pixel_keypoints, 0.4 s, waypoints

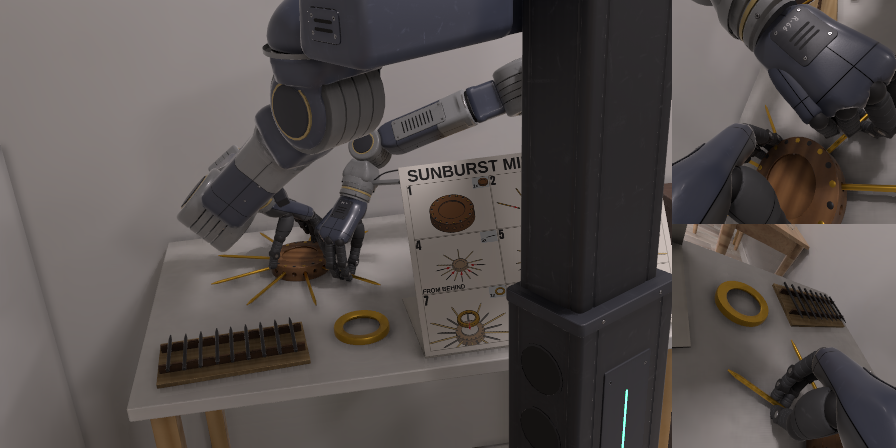R 22 90 1426, 8 91 41, -62 36 -70, 1, tips 16 39 124, 24 55 125, 7 55 125, -11 43 56, -22 41 51. L -70 57 1497, 9 91 41, -76 33 -56, 96, tips 15 19 120, 21 -110 123, 4 -109 124, -12 -103 122, -28 -101 104. Base. Camera 1479, -9 -91 -40

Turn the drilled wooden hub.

R501481505508565504503570506t502511497i499495498m499495498r500500500l501499500 L457460500440559500486528500t500489502i500512504m500507501r501504501l500500500 B500500500
